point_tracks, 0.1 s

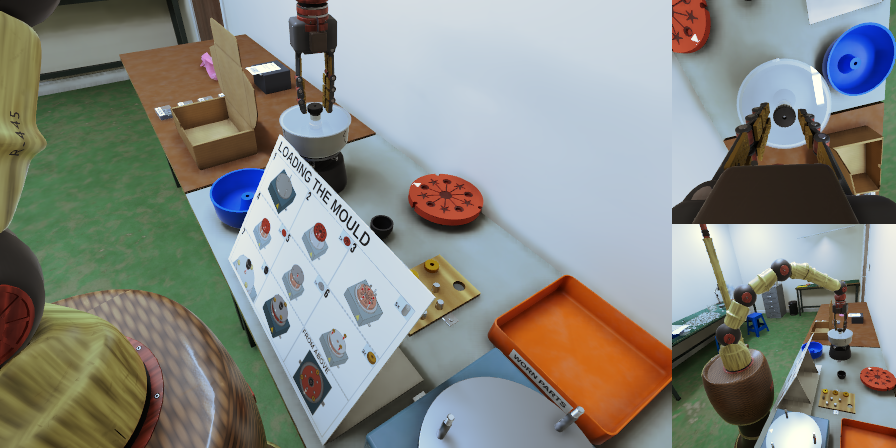R -48 -285 866, -1 73 69, -95 21 -23, 46. Base. Camera 613, 1 -73 -69
0: (312.7, 47.5, 0.784)
1: (327.7, 99.6, 0.874)
2: (300.7, 103.3, 0.858)
base: (0.000, 0.000, 0.000)

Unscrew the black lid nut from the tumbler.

0: (312.6, 47.3, 0.783)
1: (319.7, 101.4, 0.865)
2: (308.8, 101.0, 0.866)
